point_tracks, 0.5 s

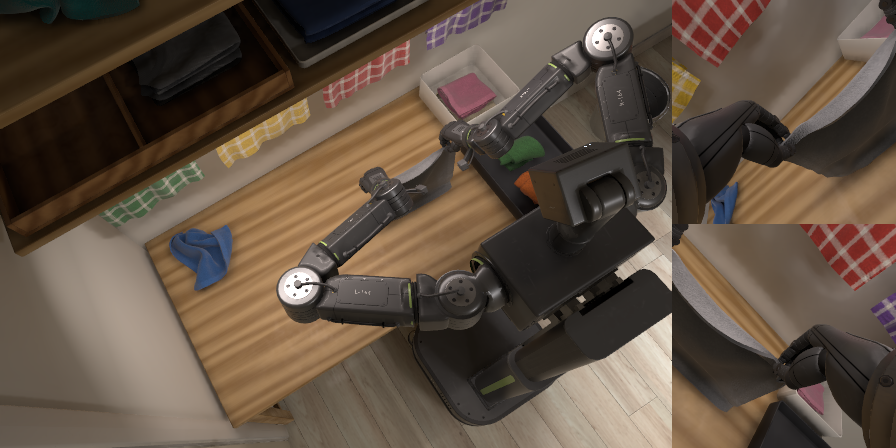R 295 -199 1395, 6 32 95, -63 -72 28, 0, tips 18 39 101, 15 52 106, 4 45 104, -11 42 102, -24 43 92. L 113 -90 1370, 7 31 95, 39 87 -31, 2, tips 14 -34 103, 18 -50 106, 3 -49 105, -11 -43 103, -23 -45 92. Base. Camera 2288, -10 -36 -93
0: (454.8, 124.5, 1.282)
1: (450.2, 149.6, 1.393)
2: (445.0, 144.4, 1.398)
3: (0.018, 0.039, 0.101)
4: (0.015, 0.052, 0.106)
5: (0.004, 0.045, 0.104)
6: (-0.011, 0.042, 0.102)
7: (-0.024, 0.043, 0.092)
10: (379.0, 169.0, 1.256)
11: (380.7, 191.6, 1.366)
12: (377.0, 184.2, 1.373)
13: (0.014, -0.034, 0.103)
14: (0.018, -0.050, 0.106)
15: (0.003, -0.049, 0.105)
16: (-0.011, -0.043, 0.103)
17: (-0.023, -0.045, 0.092)
base: (0.000, 0.000, 0.000)

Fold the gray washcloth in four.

0: (440.3, 118.2, 1.341)
1: (436.9, 142.7, 1.452)
2: (431.9, 137.7, 1.458)
3: (0.017, 0.062, 0.088)
4: (0.017, 0.029, 0.096)
5: (0.004, 0.038, 0.101)
7: (-0.023, 0.043, 0.092)
10: (367.2, 160.5, 1.316)
11: (369.5, 182.3, 1.427)
12: (366.4, 176.0, 1.433)
13: (0.014, -0.044, 0.099)
14: (0.017, -0.041, 0.103)
15: (0.003, -0.044, 0.103)
